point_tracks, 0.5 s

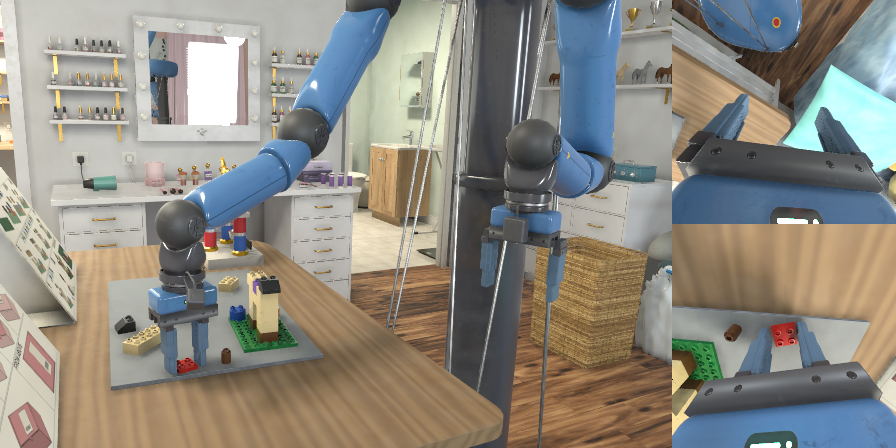R -241 218 893, -2 98 21, -80 11 -60, 38. L 291 97 885, -3 98 20, 77 15 -62, 94. Base. Camera 424, 3 -98 -20
0: (182.0, 287.8, 0.868)
1: (201.5, 354.7, 0.910)
2: (166.8, 363.9, 0.876)
10: (525.3, 210.0, 0.861)
11: (554.4, 292.5, 0.850)
12: (484.5, 276.7, 0.921)
base: (0.000, 0.000, 0.000)

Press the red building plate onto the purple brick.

0: (182.1, 282.4, 0.867)
1: (190.7, 352.4, 0.898)
2: (178.7, 355.6, 0.886)
10: (525.4, 209.9, 0.861)
11: (554.5, 292.4, 0.850)
12: (484.6, 276.7, 0.921)
